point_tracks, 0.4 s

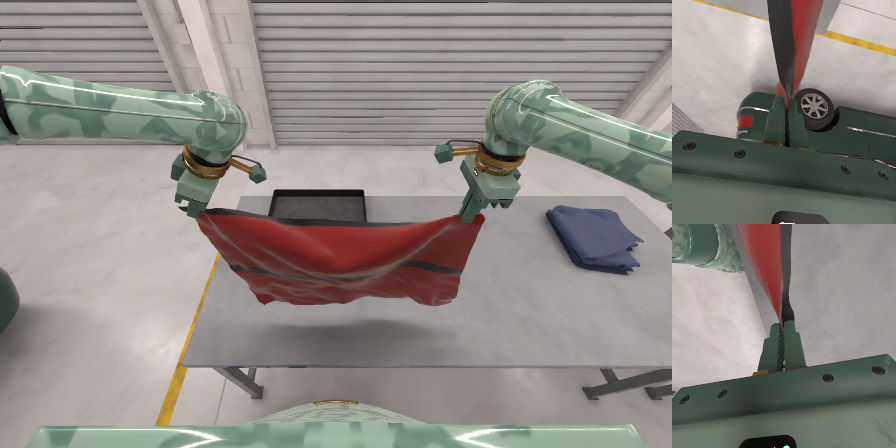R 263 -19 529, 0 66 75, -1 -75 66, 4. L -277 -28 515, -50 57 65, -1 75 -66, 2. Base. Head 0 49. Camera 1683, 0 -66 -75
0: (492.4, 164.4, 0.438)
1: (467.7, 218.1, 0.521)
2: (463.7, 209.5, 0.536)
10: (204.8, 165.3, 0.437)
11: (191.7, 212.8, 0.508)
12: (195.7, 204.8, 0.522)
base: (0.000, 0.000, 0.000)
head: (-0.002, 0.850)

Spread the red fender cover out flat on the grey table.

0: (492.5, 164.3, 0.438)
1: (467.9, 218.3, 0.520)
2: (463.7, 209.2, 0.537)
10: (204.7, 165.2, 0.437)
11: (191.8, 212.4, 0.508)
12: (195.5, 205.1, 0.521)
head: (-0.005, 0.850)
